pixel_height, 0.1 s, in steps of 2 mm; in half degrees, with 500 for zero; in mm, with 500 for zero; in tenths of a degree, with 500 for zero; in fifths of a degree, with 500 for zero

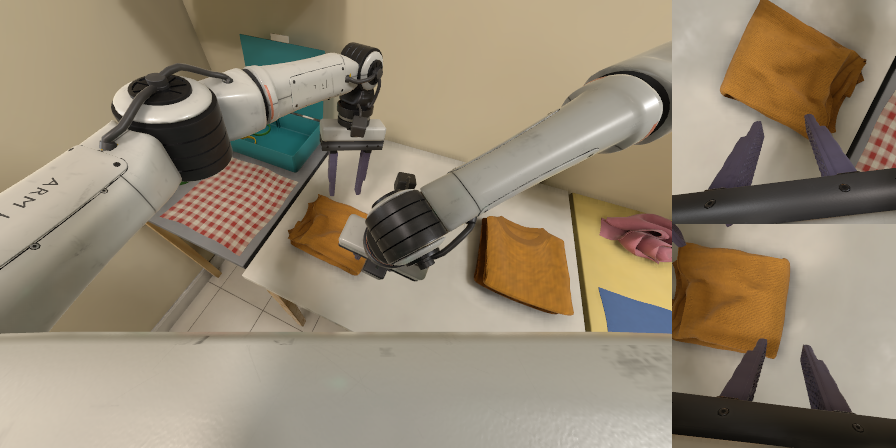R 75 438 192, 3 96 29, 90 10 -42, 46. L 23 430 381, -7 98 -19, -98 -10 -15, 56. Base. Head 0 57. Camera 1322, 0 84 54, 100 0 0

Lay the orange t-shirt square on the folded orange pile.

R371258442 L346190446497518497496 B500500500
